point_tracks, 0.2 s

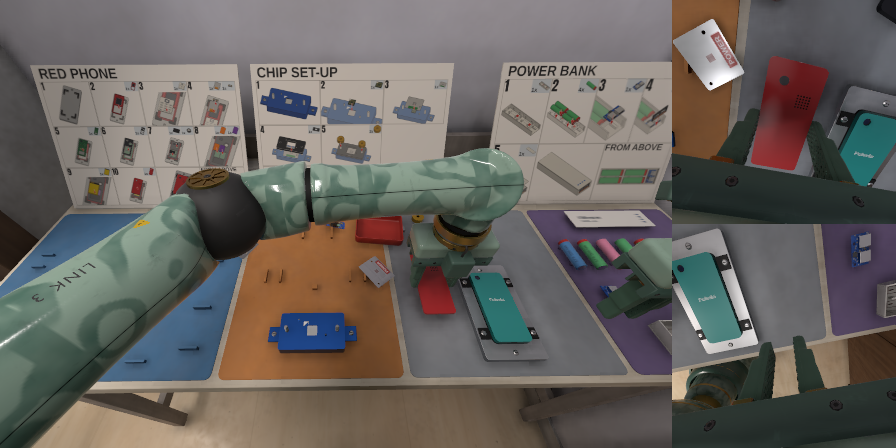R 377 111 356, 0 67 74, 100 -1 1, 21. L 166 94 464, 0 67 74, 100 -1 1, 52. Base. Head 0 48. Camera 452, 0 -67 -74
0: (716.8, 253.6, 0.267)
1: (605.5, 307.0, 0.356)
2: (636.0, 306.6, 0.356)
10: (454.6, 232.7, 0.375)
11: (452.5, 277.6, 0.464)
12: (411.0, 278.2, 0.463)
base: (0.000, 0.000, 0.000)
head: (0.002, 0.832)

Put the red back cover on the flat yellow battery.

0: (716.9, 253.6, 0.266)
1: (605.5, 307.0, 0.355)
2: (636.0, 306.6, 0.356)
10: (441.8, 221.0, 0.355)
11: (441.3, 270.4, 0.444)
12: (399.7, 270.9, 0.443)
